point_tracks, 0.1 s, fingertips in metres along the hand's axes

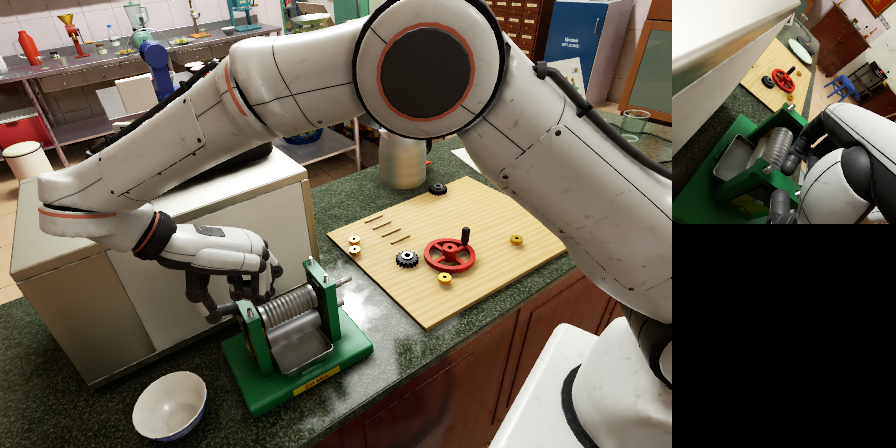R -141 139 658, 18 86 48, 87 -37 33, 10, tips 24 43 155, 26 85 157, 9 64 89, -14 61 79, -31 59 72. Base. Camera 626, -9 -82 -56
0: (225.0, 247.3, 0.601)
1: (239.2, 313.0, 0.653)
2: (256.9, 304.8, 0.663)
3 thumb: (0.024, 0.043, 0.155)
4 index: (0.026, 0.085, 0.157)
5 middle: (0.009, 0.064, 0.089)
6 ring: (-0.014, 0.061, 0.079)
7 little: (-0.031, 0.059, 0.072)
base: (0.000, 0.000, 0.000)

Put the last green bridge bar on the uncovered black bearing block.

0: (225.0, 247.4, 0.601)
1: (237.0, 314.2, 0.652)
2: (259.1, 303.9, 0.664)
3 thumb: (0.024, 0.037, 0.155)
4 index: (0.025, 0.094, 0.157)
5 middle: (0.009, 0.063, 0.093)
6 ring: (-0.014, 0.060, 0.081)
7 little: (-0.031, 0.058, 0.074)
